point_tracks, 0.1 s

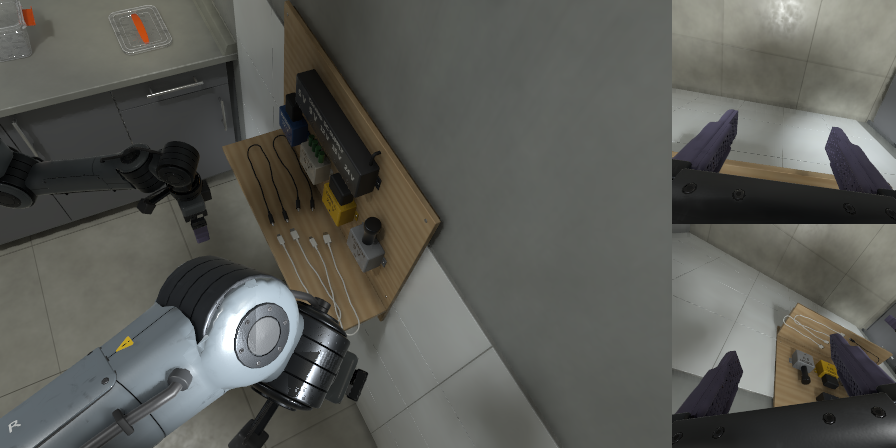R -28 171 568, 2 33 95, -91 -38 15, 94. L -325 -11 1079, -10 51 86, -45 -79 41, 94. Base. Camera 1055, 10 -50 -86
0: (304.0, 358.9, 0.454)
1: (355.2, 384.0, 0.559)
2: (270.1, 344.5, 0.576)
10: (185.3, 188.9, 0.976)
11: (186.4, 199.3, 1.103)
12: (202.4, 238.2, 1.055)
base: (0.000, 0.000, 0.000)

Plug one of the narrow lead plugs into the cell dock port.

0: (305.4, 390.4, 0.466)
1: (360.4, 393.1, 0.576)
2: (271.2, 373.8, 0.587)
